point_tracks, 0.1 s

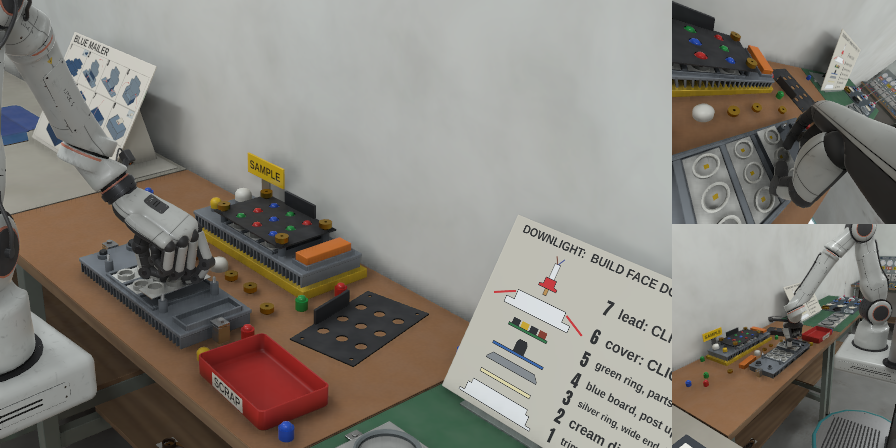R -291 110 1832, 1 91 41, 97 10 -24, 12, tips 25 42 155, 25 88 156, 9 64 89, -14 60 79, -31 59 72. Base. Camera 909, 1 -91 -41
0: (169.3, 223.2, 1.782)
1: (166.2, 282.5, 1.836)
2: (182.7, 284.5, 1.828)
3: (0.025, 0.042, 0.155)
4: (0.025, 0.088, 0.156)
5: (0.009, 0.064, 0.089)
6: (-0.014, 0.060, 0.079)
7: (-0.031, 0.059, 0.072)
base: (0.000, 0.000, 0.000)

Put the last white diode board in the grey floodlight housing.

0: (169.8, 225.9, 1.784)
1: (169.8, 285.5, 1.836)
2: (180.0, 286.7, 1.831)
3: (0.026, 0.058, 0.149)
4: (0.027, 0.073, 0.150)
5: (0.009, 0.063, 0.089)
6: (-0.014, 0.060, 0.080)
7: (-0.030, 0.059, 0.072)
